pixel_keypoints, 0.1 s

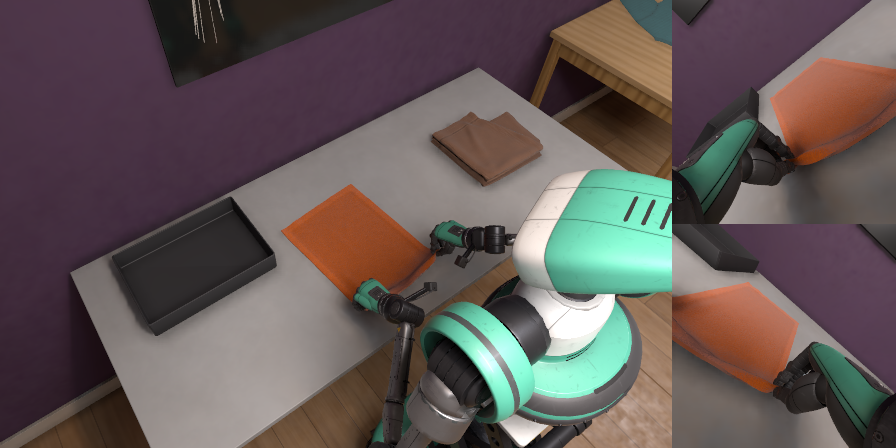R 289 76 1450, -14 51 85, -68 -67 29, 0, tips 16 38 124, 22 50 126, 4 50 125, -13 47 122, -28 49 110. L 95 209 1351, -8 46 88, 60 73 -33, 0, tips 16 -40 125, 22 -53 126, 2 -48 124, -13 -47 122, -28 -49 109. Base. Camera 1279, 0 -60 -80

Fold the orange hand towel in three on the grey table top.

R609497494598531495593524495t505542475i496474486m502489494r500501500l500500500 L538580494533610494527598495t506455472i496527486m503510494r500500500l500499500 B500500500
